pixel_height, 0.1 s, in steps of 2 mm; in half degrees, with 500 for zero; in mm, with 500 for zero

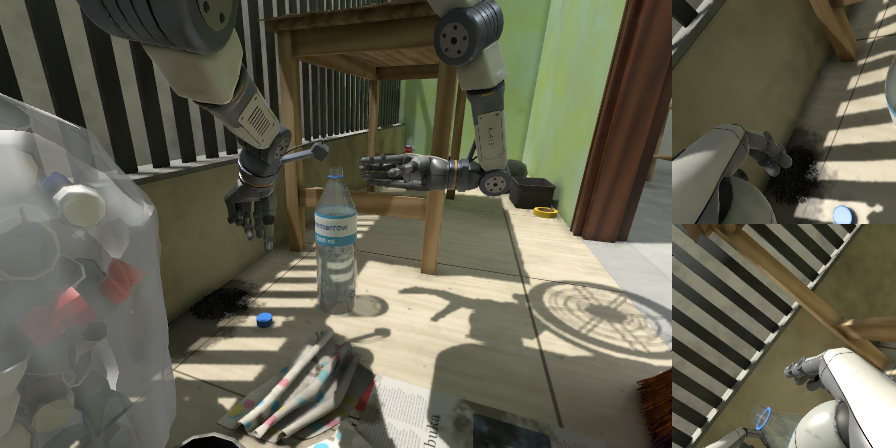R 86 110 653, -93 1 -36, -36 -1 93, 96, tips 15 -12 123, 21 106 124, 4 106 125, -13 107 122, -28 104 102. L -145 233 582, 0 100 -1, 52 -1 -86, 60, tips 15 -9 124, 24 -84 125, 6 -84 125, -10 -40 66, -21 -39 60. Camera 427, 0 33 94, 100 1 0

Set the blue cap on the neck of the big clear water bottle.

R378177148t500500500i500500500r500500500 L261247087500500500501t500500500i500500500m500500500r500501500l500500500
